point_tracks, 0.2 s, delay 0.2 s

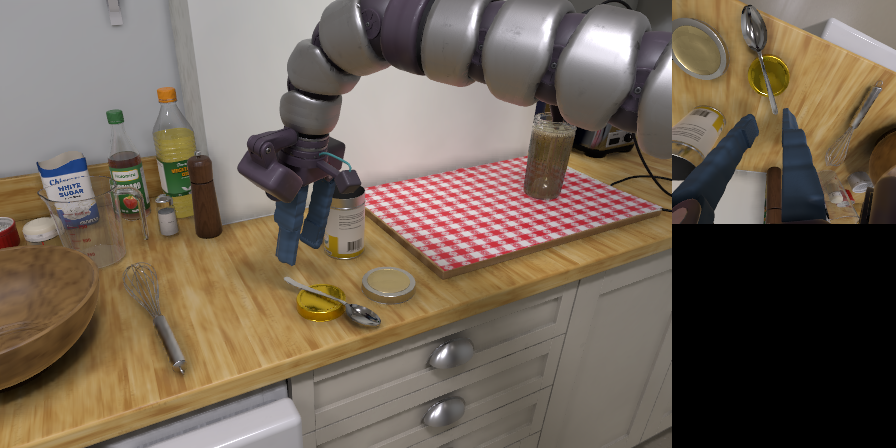R -75 46 788, -17 83 53, -59 34 -73, 45. Camera 493, -1 -89 -46
0: (297.3, 186.1, 0.724)
1: (300.7, 244.4, 0.812)
2: (273.3, 260.3, 0.764)

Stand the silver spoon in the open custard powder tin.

0: (294.3, 185.8, 0.729)
1: (297.2, 243.2, 0.817)
2: (269.8, 259.0, 0.769)
